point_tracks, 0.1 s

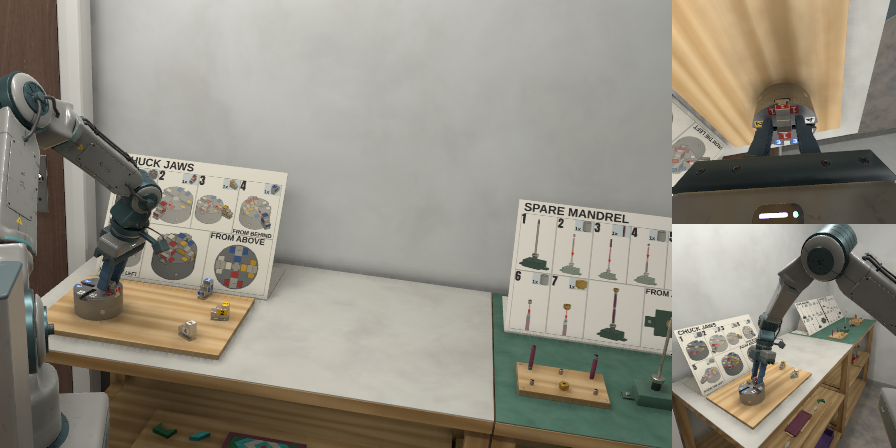R -472 118 1663, -39 82 42, -35 29 -89, 30. Camera 799, 7 -94 -34
0: (124.1, 233.0, 1.612)
1: (115.2, 275.6, 1.685)
2: (100.8, 284.2, 1.641)

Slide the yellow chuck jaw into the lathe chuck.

0: (125.4, 218.8, 1.603)
1: (116.1, 262.2, 1.676)
2: (101.7, 270.5, 1.631)
